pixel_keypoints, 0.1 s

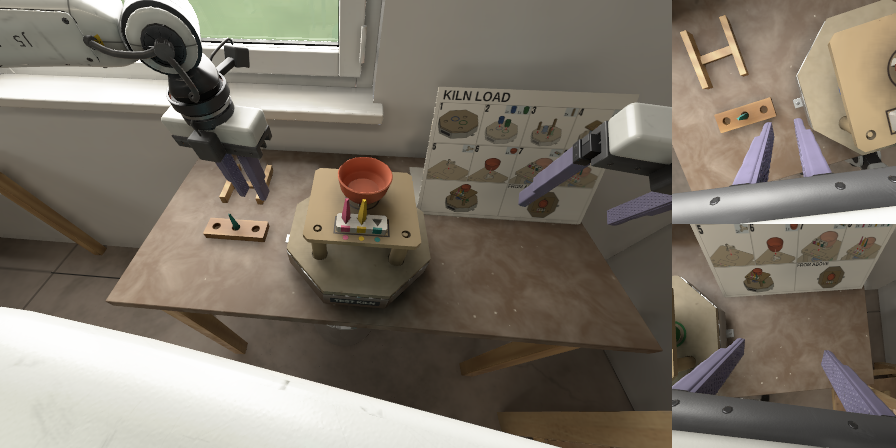R 356 -28 379, 9 34 94, 95 24 -18, 112. L -156 -64 469, 4 48 87, 97 19 -15, 31. Base. Camera 524, 0 -60 -80

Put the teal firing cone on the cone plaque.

R821403500 L383382536422453534397451523 B500500500
